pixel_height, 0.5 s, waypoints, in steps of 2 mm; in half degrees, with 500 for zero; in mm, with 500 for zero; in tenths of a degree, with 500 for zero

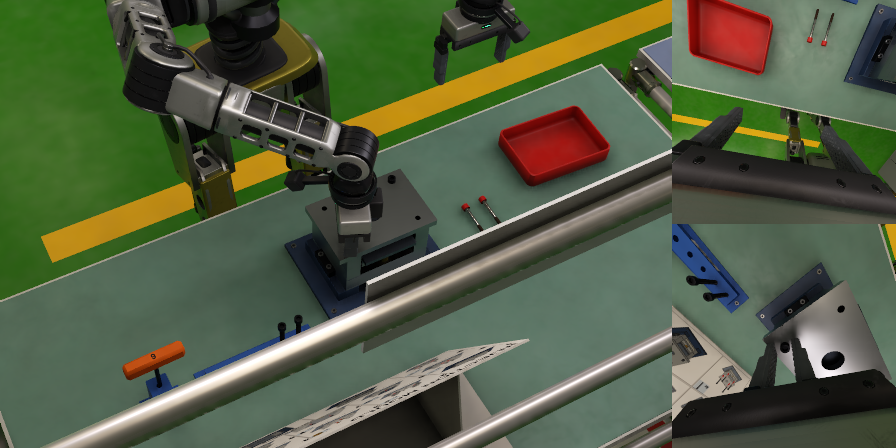R 46 1307 956, 0 100 0, -8 0 100, 22. L 250 1243 1281, 0 100 0, -89 0 -47, 110. Base. Camera 2374, 2 80 60, 100 -2 0

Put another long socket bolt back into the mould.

R339239546500499500500 L469064566500500500501 B500500500
